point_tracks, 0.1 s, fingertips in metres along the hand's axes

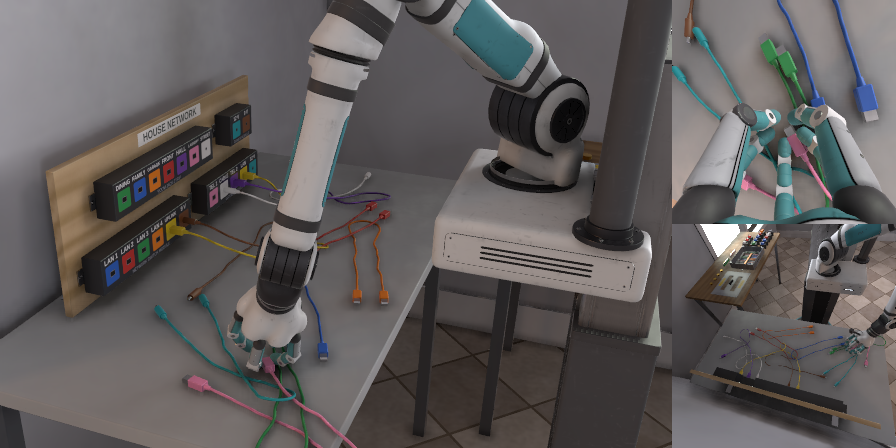R -115 194 1207, -20 59 78, 30 80 -53, 31, tips 0 -20 147, 19 -6 147, 14 20 148, -14 21 148, -19 -6 147. Base. Camera 707, 3 -91 -41
0: (272.6, 307.1, 1.113)
1: (258.4, 331.3, 1.220)
2: (266.3, 359.5, 1.193)
3 thumb: (0.000, -0.020, 0.147)
4 index: (0.019, -0.006, 0.147)
5 middle: (0.014, 0.020, 0.148)
6 ring: (-0.014, 0.021, 0.148)
7 little: (-0.019, -0.006, 0.147)
base: (0.000, 0.000, 0.000)

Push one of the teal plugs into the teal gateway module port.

0: (272.8, 307.5, 1.113)
1: (259.7, 335.9, 1.216)
2: (265.3, 355.5, 1.198)
4 index: (0.020, -0.006, 0.147)
5 middle: (0.009, 0.019, 0.147)
6 ring: (-0.009, 0.018, 0.146)
